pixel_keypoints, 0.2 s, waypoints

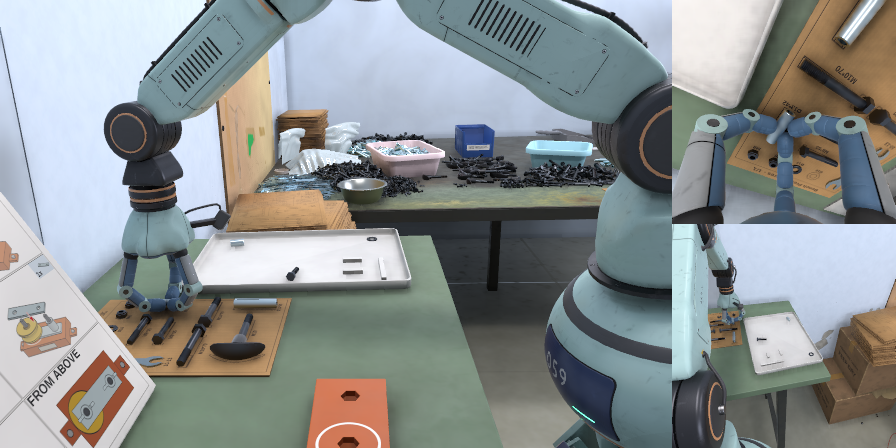R -236 119 794, 4 96 29, -2 29 -96, 11, tips 0 -17 132, 11 7 131, -9 7 131. Base. Camera 351, -3 -95 -30

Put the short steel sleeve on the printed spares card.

R322503500335619493330628507t500502499i500499499m501498499
